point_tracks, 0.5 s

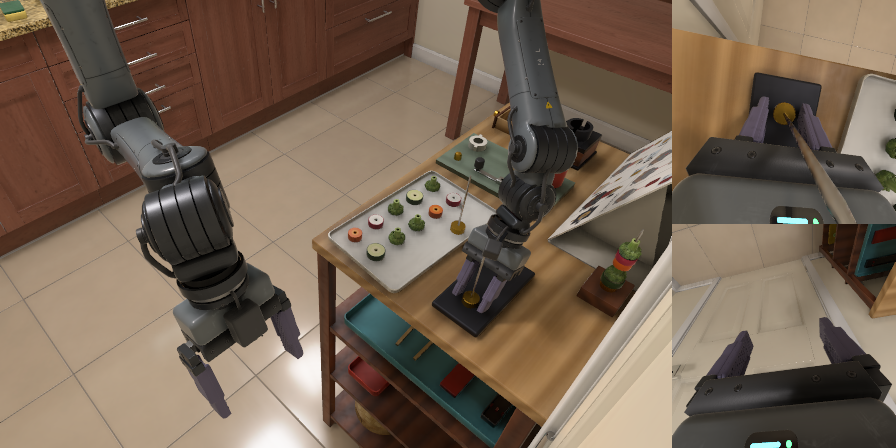R -91 171 575, 23 84 49, 72 -49 49, 94. L 245 129 899, -30 85 43, -70 -51 50, 43. Base. Camera 760, 0 -71 -71
0: (219.7, 291.2, 0.516)
1: (213.9, 405.1, 0.547)
2: (293.6, 342.0, 0.603)
10: (501.3, 239.3, 0.847)
11: (457.0, 285.2, 0.915)
12: (486.3, 305.5, 0.883)
base: (0.000, 0.000, 0.000)

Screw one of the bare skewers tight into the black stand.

0: (219.9, 290.9, 0.516)
1: (214.0, 404.6, 0.548)
2: (293.6, 341.6, 0.604)
10: (471.7, 232.8, 0.857)
11: (455.4, 298.0, 0.894)
12: (488.0, 291.6, 0.904)
